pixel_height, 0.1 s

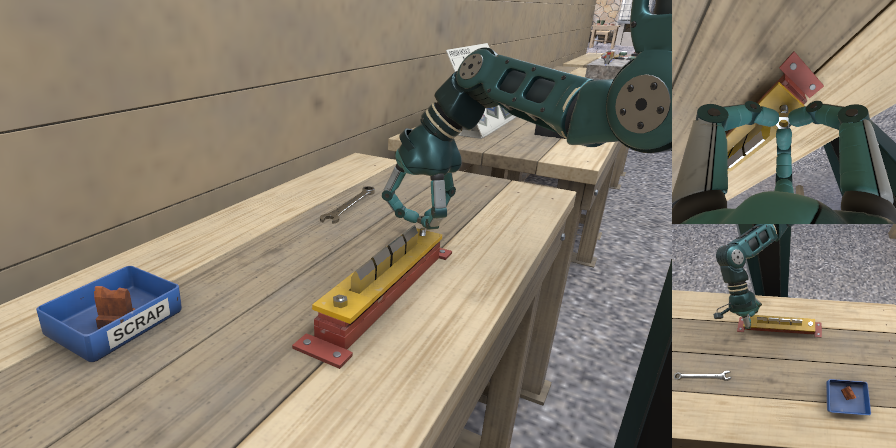R 143 322 746, 0 100 0, 95 0 -32, 13, tips 0 -15 135, 13 7 135, -12 7 135. Base. Camera 389, 0 40 92, 100 -1 0

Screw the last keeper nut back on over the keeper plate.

R422225064500500500487t500504498i495496497m505496497 B500500500
